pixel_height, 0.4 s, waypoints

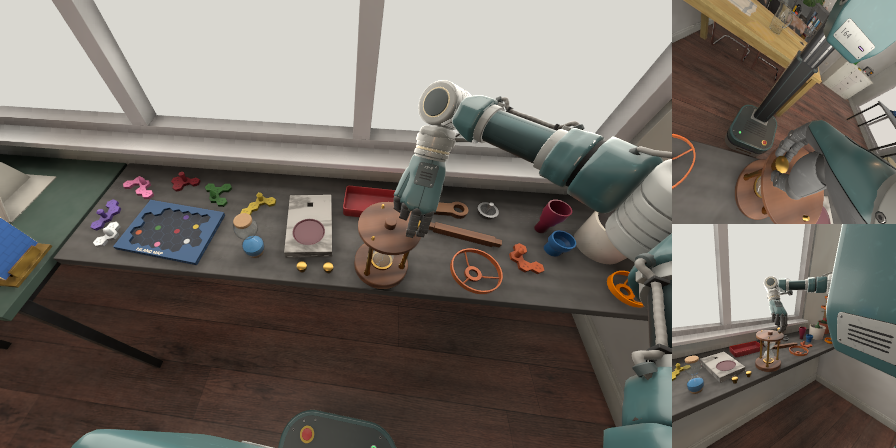R 164 466 351, 2 100 2, -36 2 -93, 19, tips 16 30 124, 24 64 125, 6 64 125, -10 43 56, -22 42 51. Base. Camera 666, 0 80 60, 100 0 0

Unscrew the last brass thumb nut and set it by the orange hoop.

R416223199499489500485t496511497i500495499m500495499r500500500l500500500 B500500500
